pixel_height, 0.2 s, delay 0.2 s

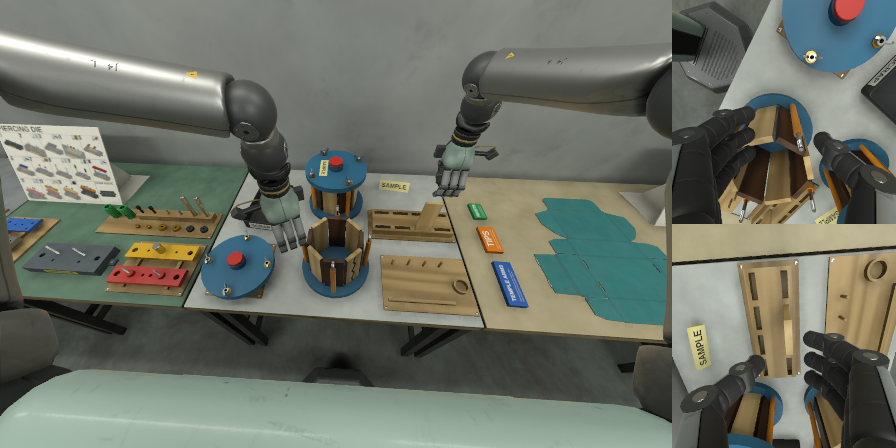R 318 453 510, 0 100 -1, -5 -1 -100, 39, tips 0 -29 145, 23 28 147, 0 28 147, -23 28 147. L -121 450 334, 0 100 0, -41 0 91, 59, tips 0 40 144, 23 -37 146, 0 -37 146, -23 -37 146. Base. Camera 680, 0 78 63, 100 0 0

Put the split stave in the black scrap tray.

R441185228500500500501t500500500i500500500m500500500r500500500 L332237227500476500499t500500500i500500500m500500500r500500500 B500500500
